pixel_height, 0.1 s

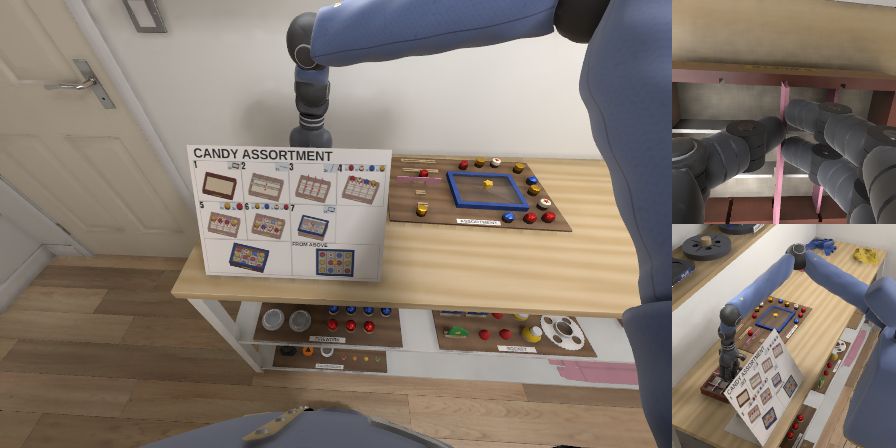R -77 488 605, -9 100 0, -100 -9 3, 0, tips 0 -11 176, 15 9 178, -15 9 178. Base. Camera 554, 0 75 67, 100 0 0

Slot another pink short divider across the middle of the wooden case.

R309182062500500501500t500517491i500486494m500486493 B500500500
